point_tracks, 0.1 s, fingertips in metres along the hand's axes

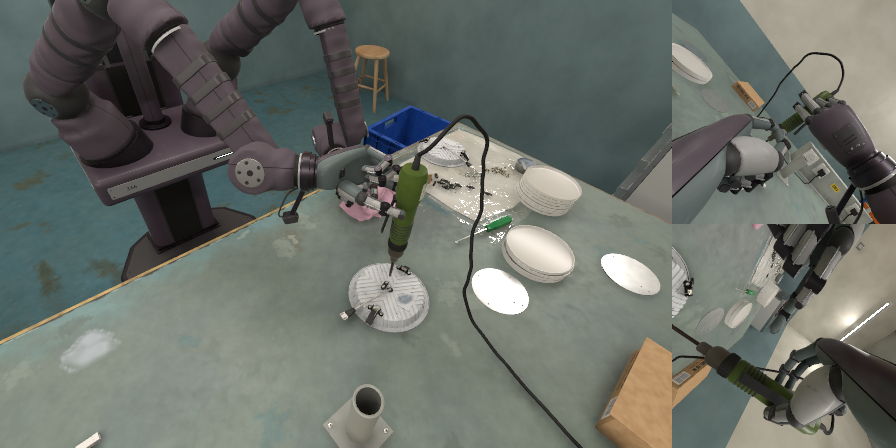R 106 -32 533, 77 48 -42, 63 -51 58, 28, tips 17 21 144, 23 64 139, 4 64 138, -9 33 71, -22 32 63. L 1 -50 658, -36 63 -68, -93 -29 22, 0, tips 35 -89 106, 29 -118 140, 5 -31 67, -8 -29 61, -21 -30 57. Camera 596, 6 -71 -70
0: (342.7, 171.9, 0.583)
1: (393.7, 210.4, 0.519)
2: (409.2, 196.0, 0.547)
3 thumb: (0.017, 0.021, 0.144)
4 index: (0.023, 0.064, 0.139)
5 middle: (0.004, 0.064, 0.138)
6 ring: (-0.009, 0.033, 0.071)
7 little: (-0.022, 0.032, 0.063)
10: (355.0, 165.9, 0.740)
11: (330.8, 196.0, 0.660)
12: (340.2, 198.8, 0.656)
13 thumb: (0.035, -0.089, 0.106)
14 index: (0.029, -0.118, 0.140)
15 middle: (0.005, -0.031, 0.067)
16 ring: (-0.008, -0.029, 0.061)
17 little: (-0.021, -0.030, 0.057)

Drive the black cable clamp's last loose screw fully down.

0: (342.2, 178.8, 0.594)
1: (394.6, 215.0, 0.534)
2: (405.2, 204.8, 0.554)
3 thumb: (0.016, 0.047, 0.139)
4 index: (0.022, 0.053, 0.136)
5 middle: (0.005, 0.054, 0.134)
6 ring: (-0.009, 0.032, 0.071)
10: (354.9, 165.8, 0.740)
11: (330.6, 196.0, 0.660)
12: (340.1, 198.8, 0.656)
